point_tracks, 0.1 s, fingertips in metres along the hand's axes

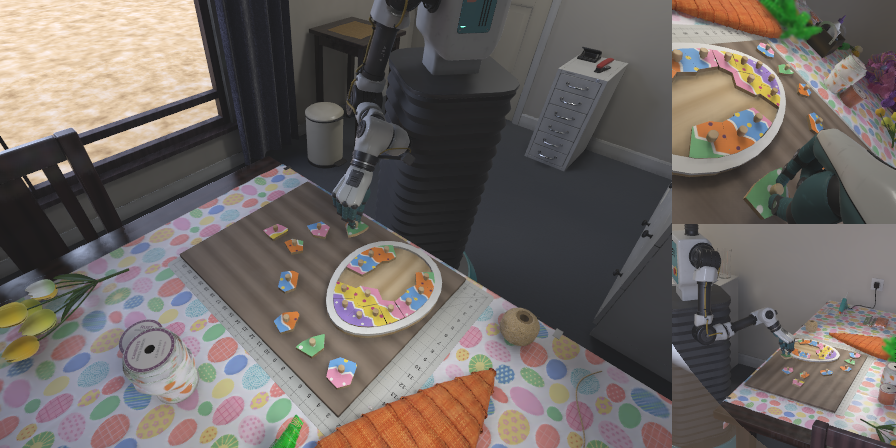R 49 -6 976, 0 74 67, -51 58 -63, 1, tips 15 35 125, 16 59 125, 6 44 70, -10 41 62, -22 39 56. Base. Camera 723, 0 -74 -67
0: (356.0, 182.3, 0.895)
1: (356.3, 218.1, 0.983)
2: (352.2, 222.9, 0.969)
3 thumb: (0.015, 0.035, 0.125)
4 index: (0.016, 0.059, 0.125)
5 middle: (0.006, 0.044, 0.070)
6 ring: (-0.010, 0.041, 0.062)
7 little: (-0.022, 0.039, 0.056)
base: (0.000, 0.000, 0.000)

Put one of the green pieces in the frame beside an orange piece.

0: (368.2, 179.4, 0.867)
1: (366.3, 216.4, 0.955)
2: (364.4, 221.6, 0.940)
3 thumb: (0.015, 0.039, 0.124)
4 index: (0.016, 0.056, 0.124)
5 middle: (0.006, 0.044, 0.069)
7 little: (-0.021, 0.039, 0.056)
